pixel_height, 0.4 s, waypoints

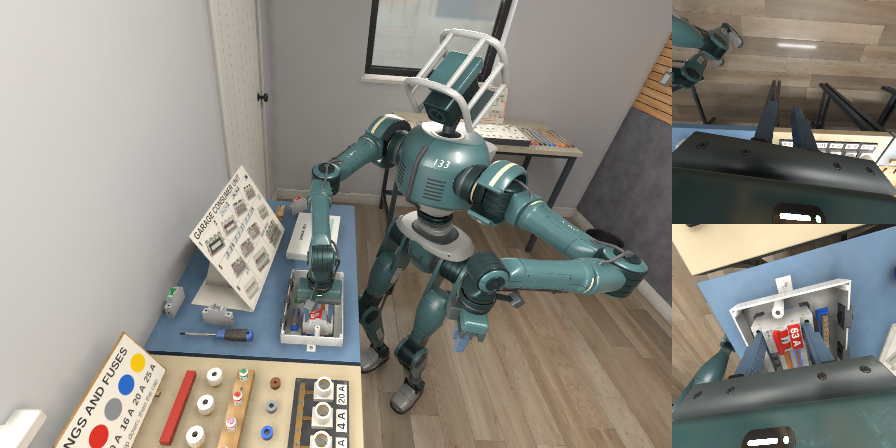R 1 774 651, -1 100 0, -100 -1 2, 50. L 314 650 494, 1 100 0, -19 0 -98, 22. Base. Camera 847, 4 58 81, 100 -6 0

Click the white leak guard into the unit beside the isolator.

R318313080500500500504 L458340197 B500500500
